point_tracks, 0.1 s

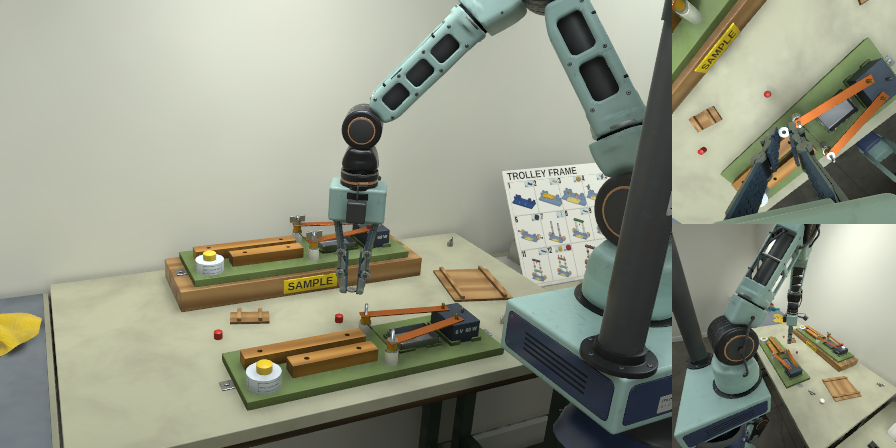R 29 101 1188, -5 93 36, 99 8 -6, 17. Base. Camera 627, 4 -94 -35
0: (355.6, 216.9, 1.145)
1: (341.1, 278.8, 1.189)
2: (361.5, 280.6, 1.187)
base: (0.000, 0.000, 0.000)

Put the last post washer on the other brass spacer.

0: (369.9, 224.2, 1.143)
1: (357.3, 286.4, 1.186)
2: (374.0, 287.7, 1.184)
